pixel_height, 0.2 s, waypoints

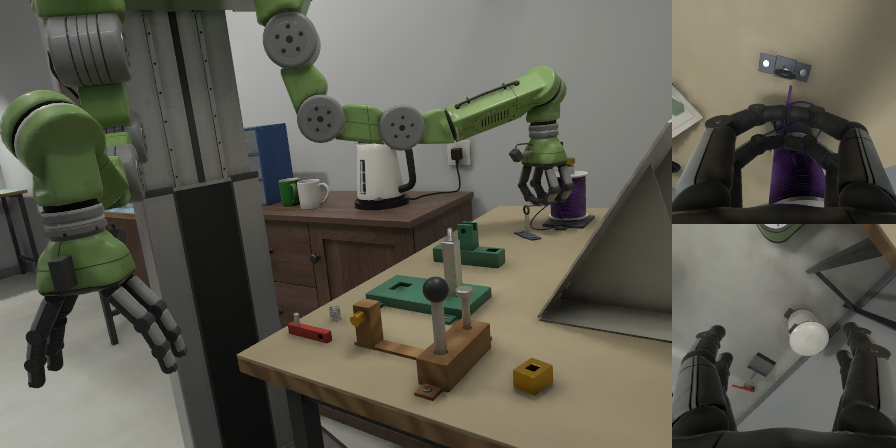R -288 242 520, 0 100 0, 100 0 -1, 126, tips 18 -74 147, 18 74 147, -18 74 147, -18 -74 147. L 438 260 1101, 0 100 0, -38 0 93, 0, tips 18 8 131, 18 -4 131, -18 -6 131, -18 7 131. Base. Camera 322, -3 22 98, 99 12 0

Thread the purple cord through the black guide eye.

R107360079500500500500 L539208057t500492494i500512492m500512492r500488492 B501500500
